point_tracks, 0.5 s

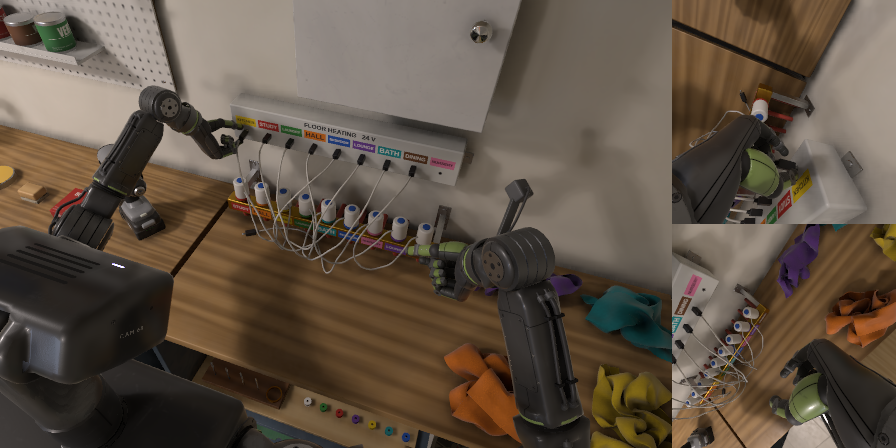R 140 54 738, -74 -9 67, 59 41 70, 16, tips 15 25 124, 15 69 125, 6 43 74, -10 40 66, -22 39 59. L -239 -218 1083, 73 -28 63, 15 -82 -55, 11, tips 16 -28 124, 15 -65 125, 6 -43 73, -10 -41 63, -22 -40 56. Base. Camera 875, 1 -70 -72
0: (488.9, 266.4, 0.657)
1: (414.1, 251.3, 0.725)
2: (423.9, 259.1, 0.750)
3: (0.015, 0.025, 0.124)
4: (0.015, 0.069, 0.125)
5: (0.006, 0.043, 0.074)
6: (-0.010, 0.040, 0.066)
7: (-0.022, 0.039, 0.059)
10: (191.6, 142.0, 1.008)
11: (237.5, 127.9, 1.075)
12: (237.1, 139.6, 1.091)
13: (0.016, -0.028, 0.124)
14: (0.015, -0.065, 0.125)
15: (0.006, -0.043, 0.073)
16: (-0.010, -0.041, 0.063)
17: (-0.022, -0.040, 0.056)
base: (0.000, 0.000, 0.000)

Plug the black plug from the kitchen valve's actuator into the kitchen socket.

0: (488.8, 266.8, 0.656)
1: (413.9, 251.6, 0.724)
2: (423.7, 259.4, 0.749)
3: (0.014, 0.025, 0.124)
7: (-0.021, 0.039, 0.059)
10: (186.5, 146.2, 1.018)
11: (235.6, 130.9, 1.065)
12: (235.8, 142.2, 1.086)
13: (0.016, -0.027, 0.124)
15: (0.006, -0.043, 0.074)
16: (-0.010, -0.041, 0.066)
17: (-0.022, -0.040, 0.058)
